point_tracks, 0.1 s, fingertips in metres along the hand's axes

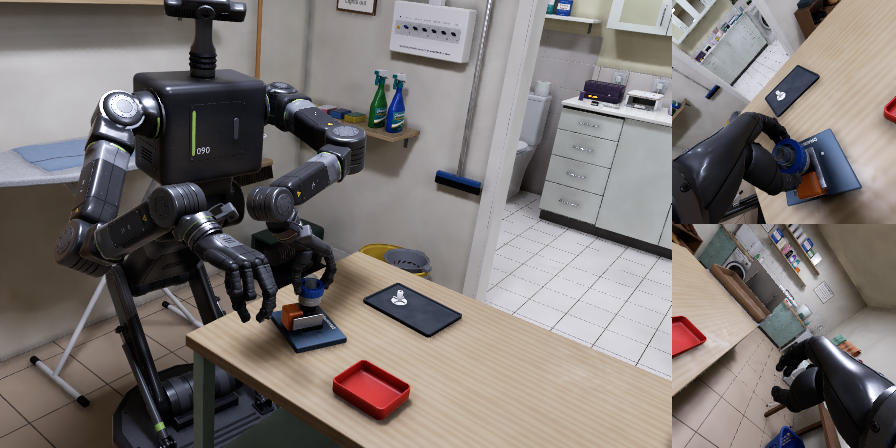R -130 142 966, 19 98 2, 83 -15 -53, 22, tips 15 28 124, 24 65 125, 6 65 125, -10 40 66, -21 39 60. L -52 130 1298, -9 92 38, -80 16 -57, 51, tips 17 -12 125, 24 -77 125, 7 -78 125, -10 -43 56, -22 -41 51. Base. Camera 1541, 9 -92 -39
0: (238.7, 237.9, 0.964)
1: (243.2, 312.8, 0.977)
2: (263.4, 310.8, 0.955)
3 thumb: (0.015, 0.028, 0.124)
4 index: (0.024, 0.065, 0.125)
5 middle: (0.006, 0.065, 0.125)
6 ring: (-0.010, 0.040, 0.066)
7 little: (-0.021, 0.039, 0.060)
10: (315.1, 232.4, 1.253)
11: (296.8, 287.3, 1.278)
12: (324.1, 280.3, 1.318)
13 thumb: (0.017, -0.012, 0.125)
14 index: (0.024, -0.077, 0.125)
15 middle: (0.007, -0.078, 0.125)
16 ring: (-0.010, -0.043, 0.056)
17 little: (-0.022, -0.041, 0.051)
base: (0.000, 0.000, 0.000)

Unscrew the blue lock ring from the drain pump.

0: (238.4, 237.7, 0.964)
1: (242.9, 312.6, 0.977)
2: (263.1, 310.7, 0.954)
6 ring: (-0.010, 0.040, 0.067)
7 little: (-0.020, 0.039, 0.060)
10: (314.4, 232.2, 1.254)
11: (299.1, 286.2, 1.284)
12: (320.8, 280.5, 1.316)
13 thumb: (0.016, -0.020, 0.124)
14 index: (0.023, -0.074, 0.124)
15 middle: (0.007, -0.074, 0.124)
16 ring: (-0.010, -0.044, 0.056)
